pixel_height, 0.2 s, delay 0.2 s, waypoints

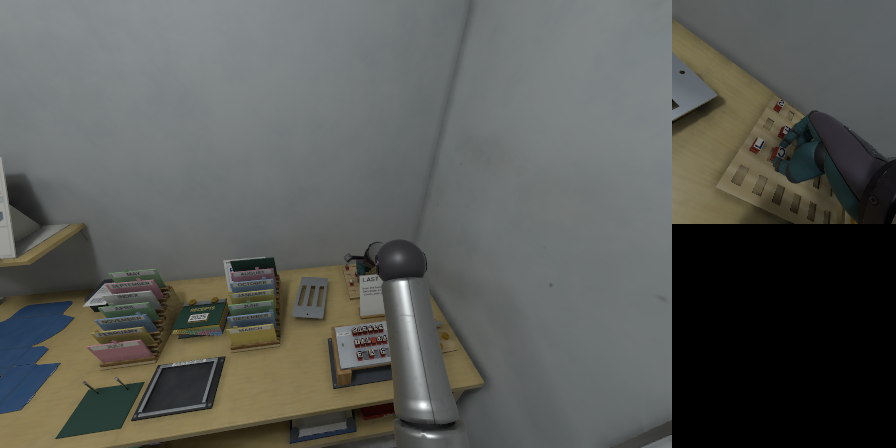R 108 736 709, -5 99 -12, -16 11 98, 5, tips 15 33 124, 16 62 125, 7 44 66, -10 40 59, -21 40 54. Base. Camera 785, 0 54 84, 100 0 0

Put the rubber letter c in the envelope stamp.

R361264149500500500495t501512496i502488496m500501497r500501499l500501498 B499500500
